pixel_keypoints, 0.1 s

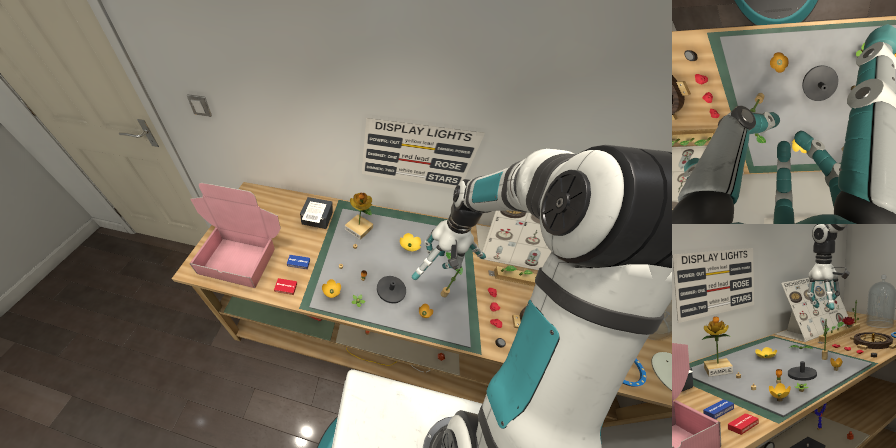R 314 103 817, 0 66 75, -31 -71 63, 28, tips 0 -22 147, 111 -36 131, 13 18 147, -13 18 146, -112 -36 130. Base. Camera 937, 0 -66 -75

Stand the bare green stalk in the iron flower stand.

R623513506613562501605539510t500500500i502499498m501501501r499501501l498499498 B500500500
